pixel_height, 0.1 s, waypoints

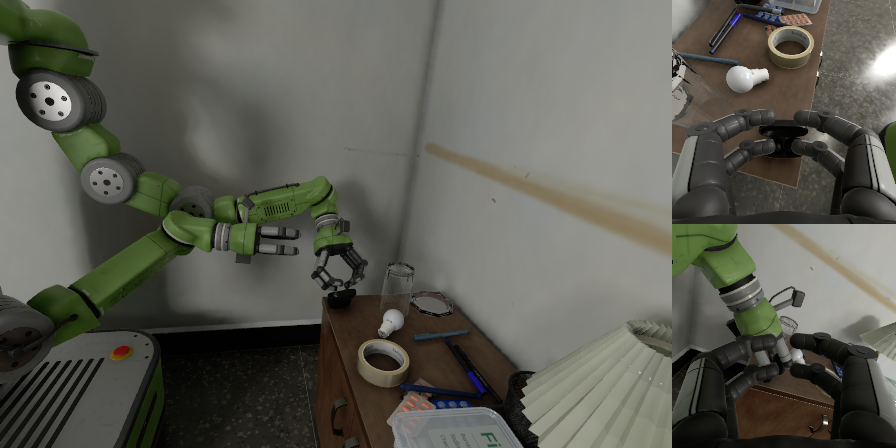R -56 288 684, 98 8 16, 18 -44 -88, 12, tips 18 -14 131, 18 14 131, -18 14 131, -18 -14 131. L 53 383 669, 31 70 -64, -90 0 -43, 17, tips 18 17 130, 18 -16 131, -18 -17 131, -18 17 131. Camera 445, 3 32 95, 100 -8 0

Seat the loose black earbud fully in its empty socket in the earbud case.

R299243156500500500499t500501500i500499500m500500500r500500500 L344289057501501500501t500500500i500500500m500500499r500500500
